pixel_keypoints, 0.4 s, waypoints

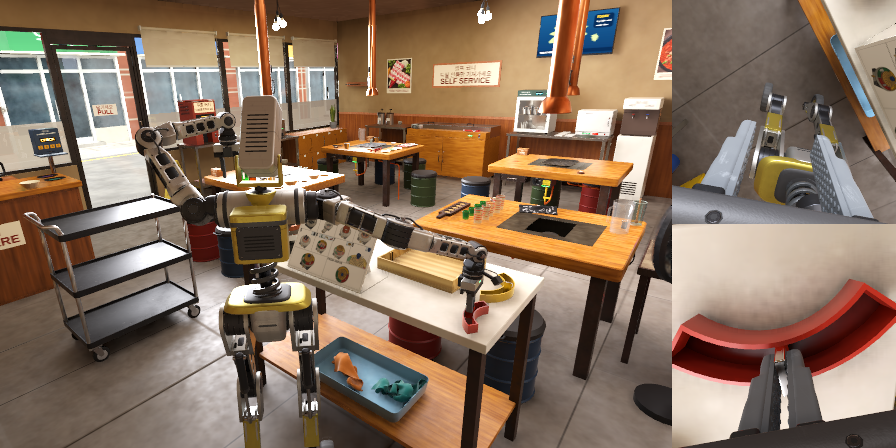R 461 288 1432, 3 94 33, -55 29 -79, 7. L -412 -197 1652, 3 94 33, 100 -6 6, 46. Base. Camera 798, -3 -94 -33

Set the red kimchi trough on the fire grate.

R632537503630583500629587505 B500500500
